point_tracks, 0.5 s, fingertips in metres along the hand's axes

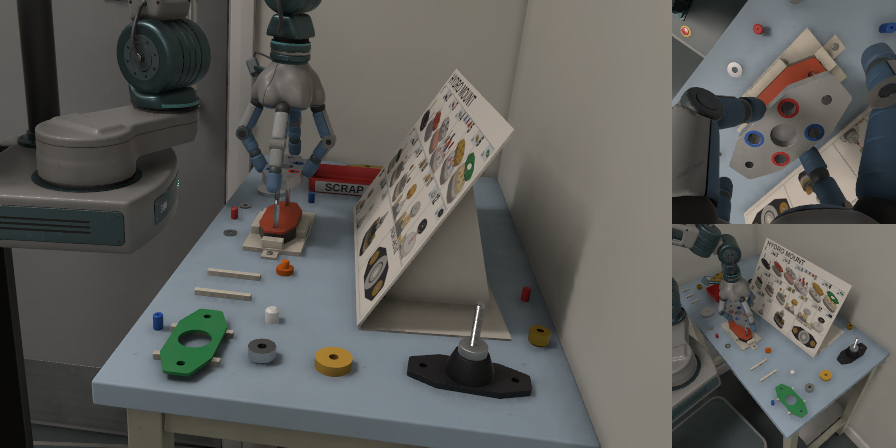R -79 -93 1061, -7 93 37, 99 10 -6, 52, tips 0 -36 157, 98 0 155, 0 35 157, -98 0 156. Base. Camera 430, 7 -93 -37
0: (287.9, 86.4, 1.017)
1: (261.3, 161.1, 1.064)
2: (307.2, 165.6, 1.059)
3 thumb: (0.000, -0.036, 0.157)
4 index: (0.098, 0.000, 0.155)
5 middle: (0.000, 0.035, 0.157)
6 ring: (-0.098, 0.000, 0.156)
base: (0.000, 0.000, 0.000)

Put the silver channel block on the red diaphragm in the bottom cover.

0: (286.2, 98.5, 1.027)
1: (264.5, 172.4, 1.073)
2: (300.6, 176.1, 1.070)
3 thumb: (0.000, -0.025, 0.153)
4 index: (0.099, 0.000, 0.155)
5 middle: (0.000, 0.016, 0.150)
